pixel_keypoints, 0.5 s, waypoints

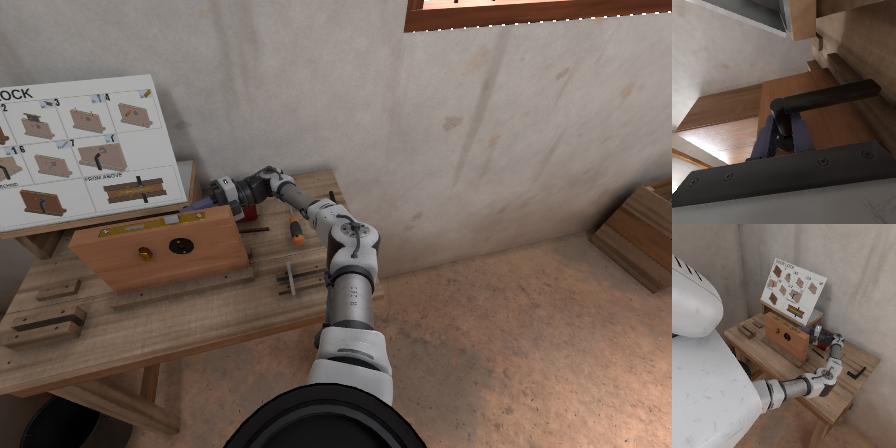R -349 -17 699, -81 43 -41, -1 68 73, 20. Base. Camera 639, 0 -69 -73

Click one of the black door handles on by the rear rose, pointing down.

R400461493351486503354495481 B500500500
